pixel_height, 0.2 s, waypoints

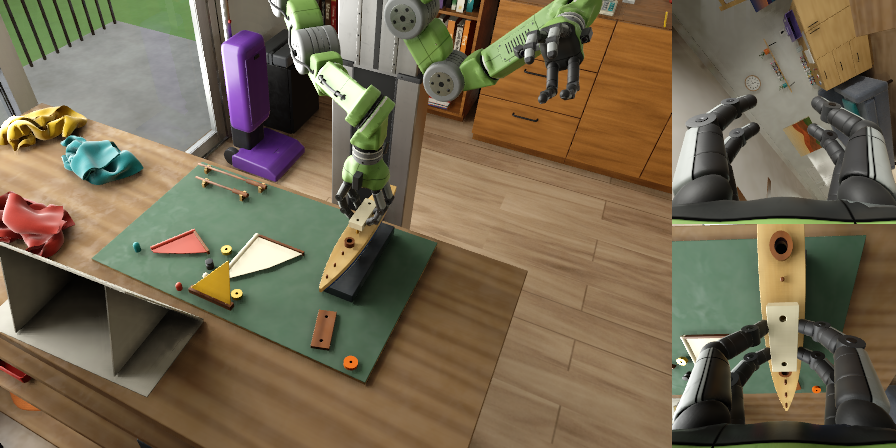R 68 785 862, 0 100 0, 89 0 -45, 26, tips 19 -21 146, 18 21 146, -18 21 146, -18 -21 146. L 361 441 829, -45 9 -89, 48 86 -16, 60, tips 18 38 147, 18 -38 147, -18 -38 146, -18 38 146. Base. Camera 935, 1 69 72, 100 -1 0

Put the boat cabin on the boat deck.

R363212148500500500485t500522491i500469485m500469485r500532485 L547075494500500500499i500500500m500499500r500500500 B500500500
